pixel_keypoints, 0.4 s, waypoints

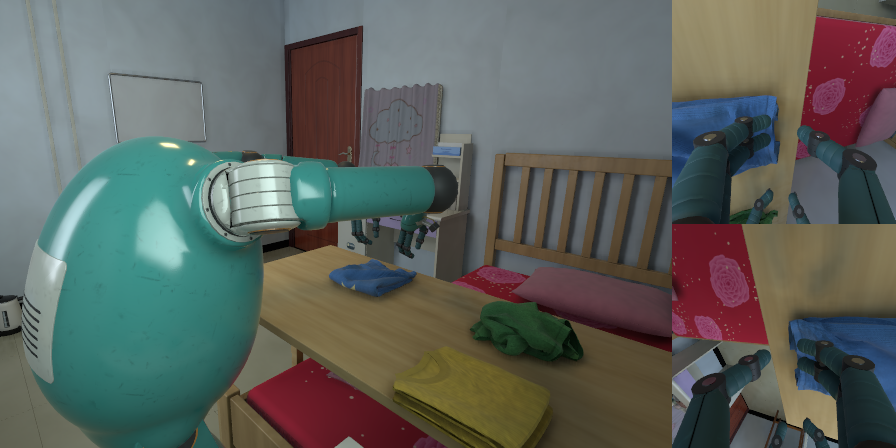R 236 75 1140, 10 81 58, -73 46 -51, 28, tips 0 -23 146, 12 22 146, -12 22 147. L 118 44 1256, 37 88 28, 69 -47 55, 28, tips 0 23 145, 12 -22 146, -12 -22 146. Base. Camera 1273, 1 -97 -24

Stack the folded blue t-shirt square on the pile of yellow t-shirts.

R555490398556546394541554381t500499500i500500500m500500500 L489467439503520432489526421t500500500i500500500m500499500 B500500500
